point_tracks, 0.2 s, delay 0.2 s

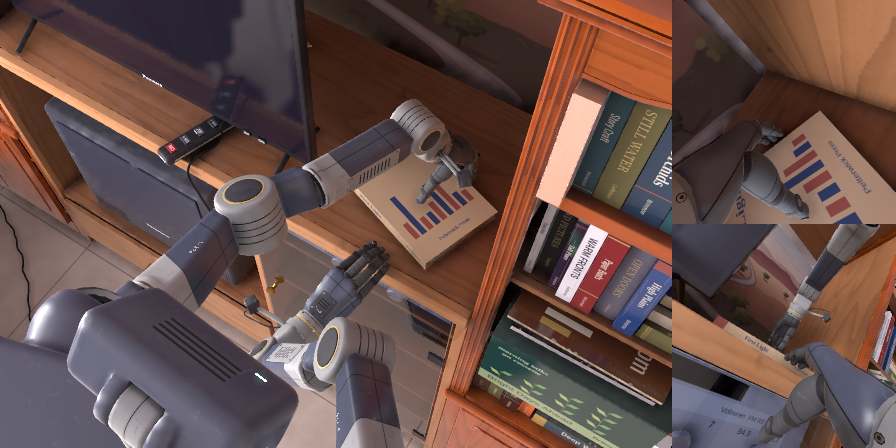R 45 84 1469, 59 -30 75, 39 -71 -59, 96, tips 15 -12 123, 21 106 124, 4 106 125, -13 107 122, -28 104 102. L 203 -71 1472, -12 57 81, -81 42 -41, 96, tips 15 12 123, 21 -106 124, 4 -107 125, -13 -107 122, -27 -102 104. Camera 2303, -3 -48 -87
0: (320.1, 293.5, 1.379)
1: (347.2, 290.2, 1.503)
2: (373.0, 247.3, 1.435)
3: (0.015, -0.012, 0.123)
4: (0.021, 0.106, 0.124)
5: (0.004, 0.106, 0.125)
6: (-0.013, 0.107, 0.122)
7: (-0.028, 0.104, 0.102)
10: (462.1, 141.6, 1.375)
11: (421.5, 197.1, 1.449)
12: (469.6, 172.0, 1.496)
13: (0.015, 0.012, 0.123)
14: (0.021, -0.106, 0.124)
15: (0.004, -0.107, 0.125)
16: (-0.013, -0.107, 0.122)
17: (-0.027, -0.102, 0.104)

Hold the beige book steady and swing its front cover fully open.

0: (325.9, 289.2, 1.384)
1: (352.2, 287.3, 1.508)
2: (378.7, 244.2, 1.441)
10: (457.0, 146.6, 1.378)
11: (416.8, 201.7, 1.452)
12: (464.9, 176.5, 1.499)
13: (0.015, 0.013, 0.123)
16: (-0.012, -0.107, 0.122)
17: (-0.028, -0.105, 0.102)
